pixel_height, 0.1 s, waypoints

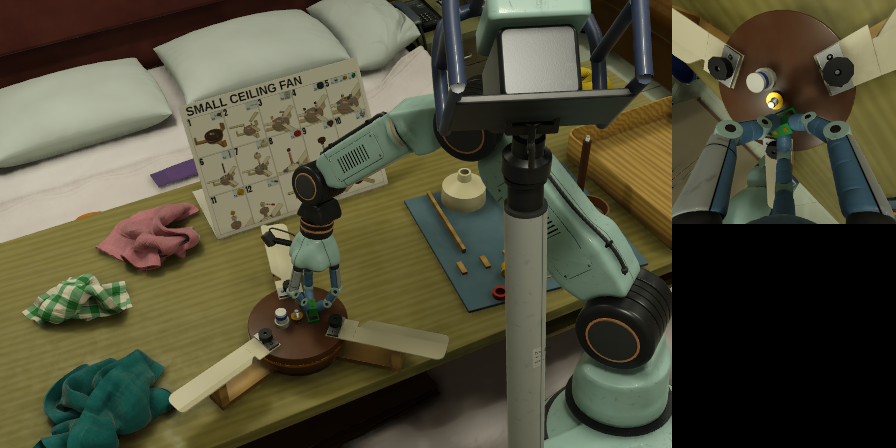R -113 1187 1160, -13 97 -22, 72 24 65, 12, tips 0 -14 145, 12 7 145, -13 8 146. Base. Camera 1290, -4 65 76, 100 6 0

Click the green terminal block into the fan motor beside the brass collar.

R309303099504495493488t500518489i478488484m524483481 B500500500
